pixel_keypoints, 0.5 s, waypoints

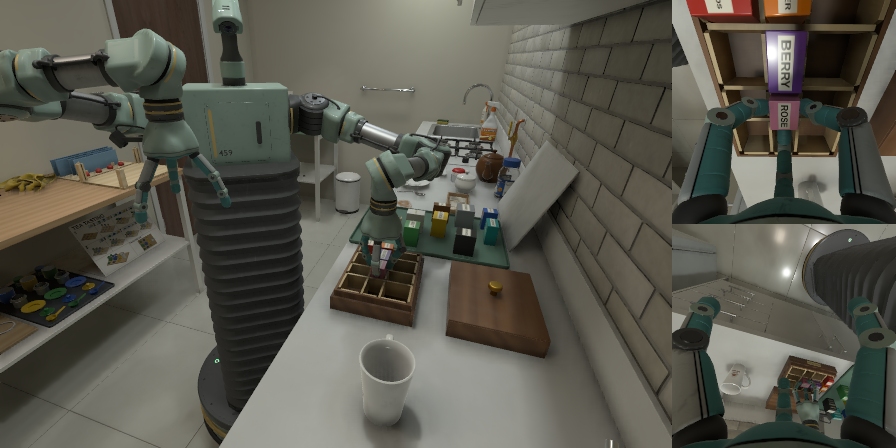R -293 -45 650, -1 90 44, 49 -38 79, 142, tips 0 -82 146, 71 41 146, -71 41 146. L 104 101 832, 0 88 47, 98 -10 19, 32, tips 0 26 146, 21 -12 146, -19 -10 146. Base. Camera 533, 1 -90 -44

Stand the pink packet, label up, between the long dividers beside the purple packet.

R334368500309485504378446497t500500500i500500500m500500500 L545497501553561502529564500t500503500i503498500m497498500 B500500500
